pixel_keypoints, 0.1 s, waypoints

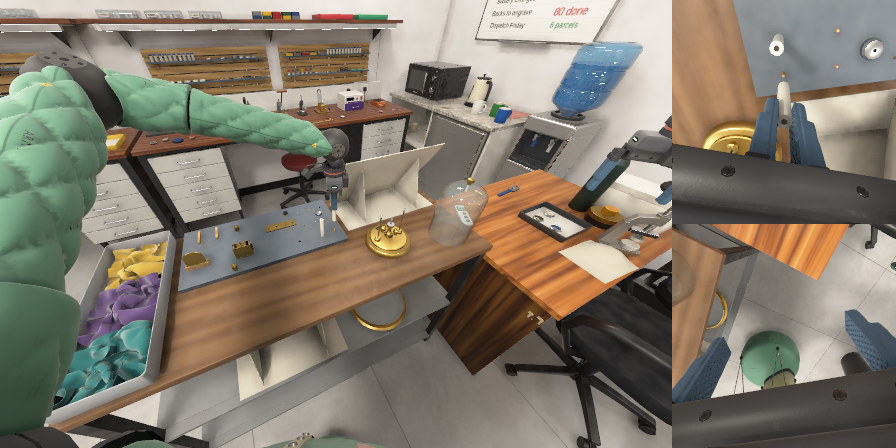R 656 -75 505, 0 75 67, 89 31 -35, 110. L -6 -66 767, 0 75 66, -4 -66 75, 12. Base. Head 4 41. Camera 602, 0 -75 -66

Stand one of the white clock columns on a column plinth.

R842369500751439499828461500 L497413480497460477497465487 B500500500 E501499
